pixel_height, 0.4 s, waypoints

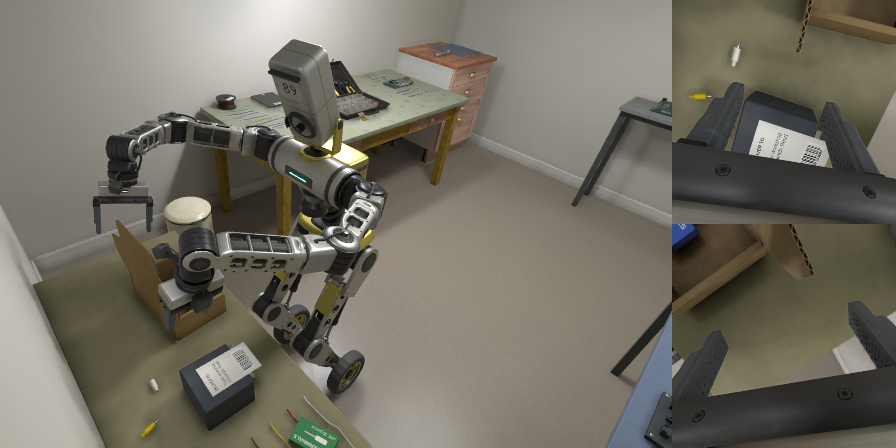R -503 682 829, -6 95 -32, -89 -20 -42, 105. L -250 665 538, -25 96 9, 68 11 73, 67. Base. Camera 843, 5 60 80, 100 -8 0

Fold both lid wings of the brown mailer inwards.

R103225178509458492500 L187315178 B500500500
